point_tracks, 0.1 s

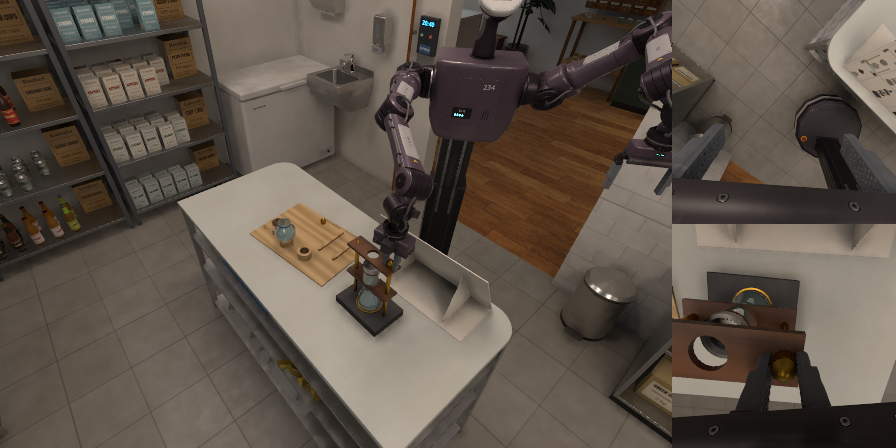R 161 118 1103, 0 76 65, 77 41 -49, 23. L 771 -97 970, 0 76 65, -97 -15 18, 110. Base. Camera 1087, 0 -76 -65
0: (393.9, 232.7, 1.026)
1: (383.7, 259.7, 1.114)
2: (395.9, 266.5, 1.093)
10: (658.2, 143.9, 0.892)
11: (604.8, 182.3, 0.981)
12: (660.6, 188.8, 0.959)
base: (0.000, 0.000, 0.000)

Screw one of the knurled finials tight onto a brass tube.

0: (393.8, 232.7, 1.025)
1: (386.6, 259.4, 1.114)
2: (392.1, 266.6, 1.092)
10: (658.2, 143.8, 0.892)
11: (604.7, 182.2, 0.981)
12: (660.5, 188.7, 0.959)
